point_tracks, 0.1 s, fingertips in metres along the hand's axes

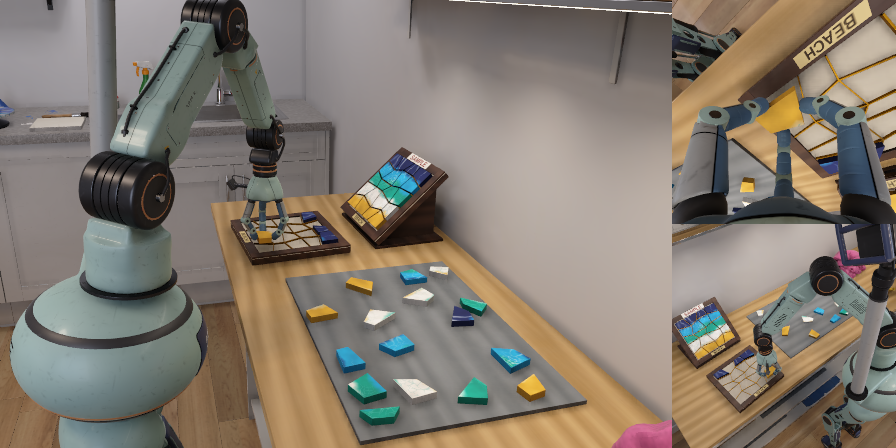R -181 22 1579, -4 95 30, 74 -17 65, 40, tips 0 -28 146, 24 14 146, -24 14 147. Base. Camera 654, 1 -93 -36
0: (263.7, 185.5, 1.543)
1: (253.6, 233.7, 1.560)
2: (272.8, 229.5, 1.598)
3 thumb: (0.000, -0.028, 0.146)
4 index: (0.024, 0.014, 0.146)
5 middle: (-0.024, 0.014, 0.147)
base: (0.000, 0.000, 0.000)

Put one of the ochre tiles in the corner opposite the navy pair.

0: (267.4, 186.7, 1.549)
1: (257.3, 233.9, 1.568)
2: (271.8, 231.4, 1.598)
3 thumb: (0.000, -0.023, 0.145)
4 index: (0.018, 0.010, 0.144)
5 middle: (-0.017, 0.009, 0.144)
